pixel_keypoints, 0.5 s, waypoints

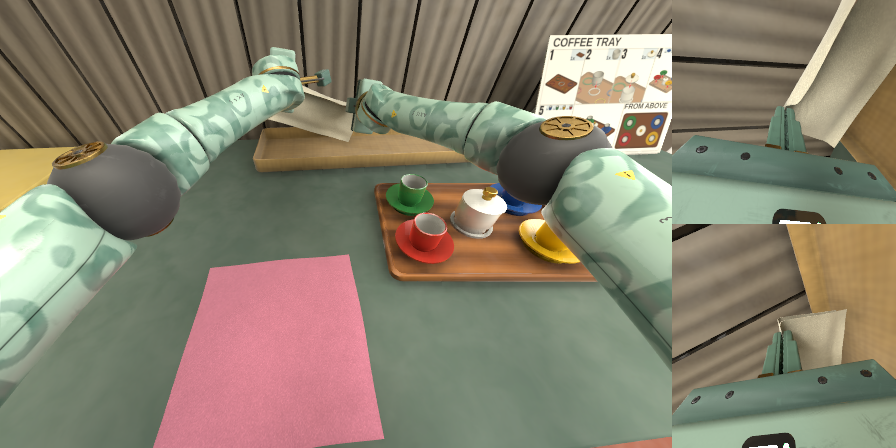R 56 -326 623, -16 -48 86, -14 88 46, 2. L -124 -359 556, -12 -58 81, -13 82 56, 2. Base. Head -6 46. Camera 342, 0 -70 -72

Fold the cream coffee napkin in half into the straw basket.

R530335485520332499517351499 L444299515449306521450286516 B500500500 E500500
